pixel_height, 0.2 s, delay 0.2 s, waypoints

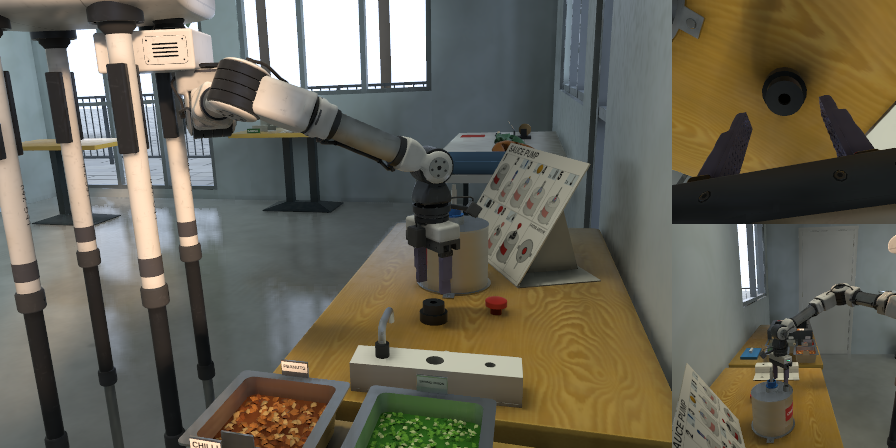R 167 387 1049, 1 100 1, 43 0 -90, 66. Base. Camera 467, -1 25 97, 100 5 0

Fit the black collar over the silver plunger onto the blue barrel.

R432284073500500500500 B500500500
